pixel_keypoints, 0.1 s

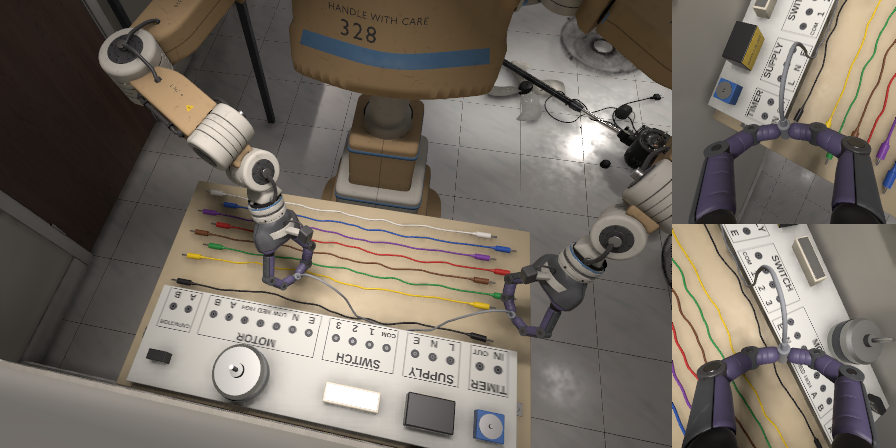R -74 105 783, 25 82 52, -64 54 -55, 7, tips 0 -13 130, 0 11 130. L 307 166 736, -38 66 64, -24 -74 63, 7, tips 0 12 130, 0 -11 130. Base. Camera 890, -4 -45 -89

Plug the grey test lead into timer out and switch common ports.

R466515492492593474485603480t500519486i500472479 L724586501666640485672654491t500483486i500526480 B500500500
